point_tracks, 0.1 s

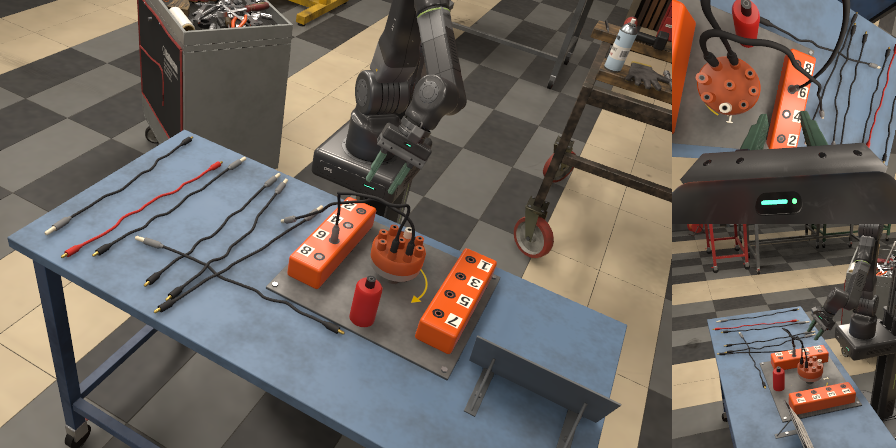R 101 -93 1445, -49 81 33, -87 -47 -15, 46. Base. Camera 1028, 14 -77 -62
0: (409.0, 135.5, 1.405)
1: (393.2, 188.4, 1.450)
2: (367.6, 174.1, 1.440)
base: (0.000, 0.000, 0.000)

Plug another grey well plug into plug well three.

0: (385.4, 134.5, 1.405)
1: (372.1, 184.8, 1.466)
2: (346.2, 173.6, 1.447)
